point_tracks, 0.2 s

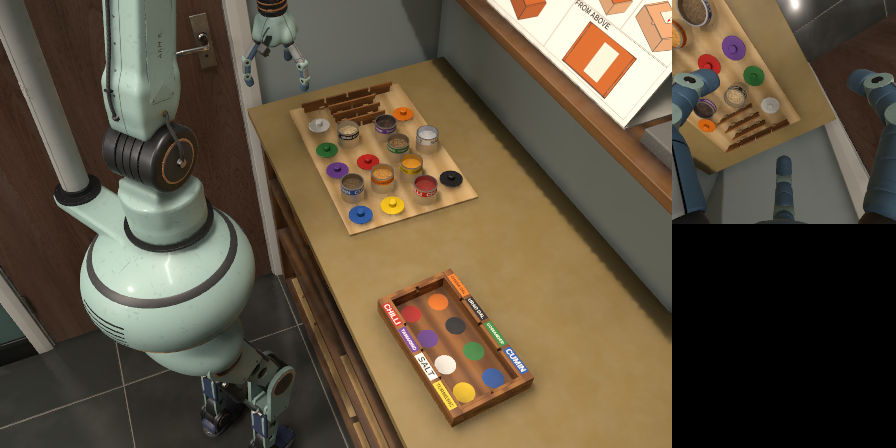R -119 -325 1372, 4 66 75, -76 -47 45, 119, tips 0 -68 146, 58 34 147, -58 34 147. Base. Camera 1090, -4 -66 -75
0: (273.5, 22.0, 1.282)
1: (303.3, 84.1, 1.341)
2: (256.7, 60.7, 1.403)
3: (0.000, -0.068, 0.146)
4: (0.058, 0.034, 0.147)
5: (-0.058, 0.034, 0.147)
base: (0.000, 0.000, 0.000)

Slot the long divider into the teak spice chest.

0: (287.2, 24.2, 1.328)
1: (311.0, 83.3, 1.390)
2: (274.5, 61.6, 1.448)
3: (0.000, -0.062, 0.146)
4: (0.047, 0.028, 0.147)
5: (-0.047, 0.028, 0.147)
